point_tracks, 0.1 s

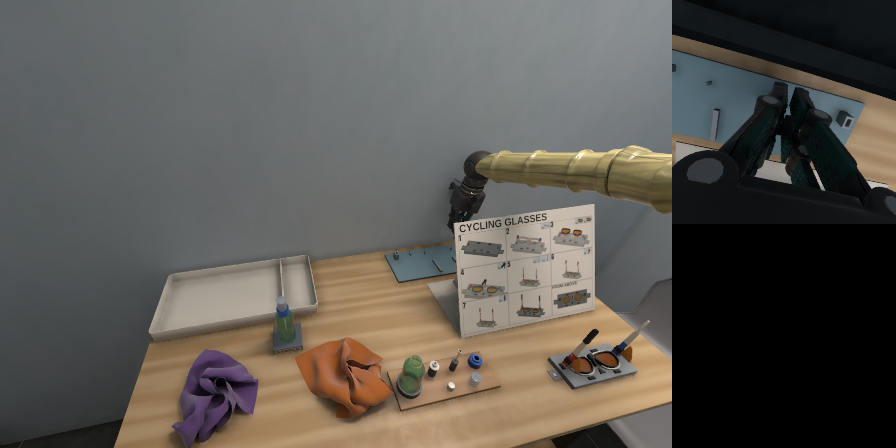R 404 7 962, -2 74 67, 98 -11 16, 6. Base. Camera 677, 0 -81 -59
0: (466.5, 196.6, 0.882)
1: (451.2, 225.7, 0.960)
2: (458.3, 224.8, 0.964)
base: (0.000, 0.000, 0.000)

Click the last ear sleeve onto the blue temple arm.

0: (472.6, 182.5, 0.847)
1: (457.2, 213.9, 0.926)
2: (462.9, 213.2, 0.929)
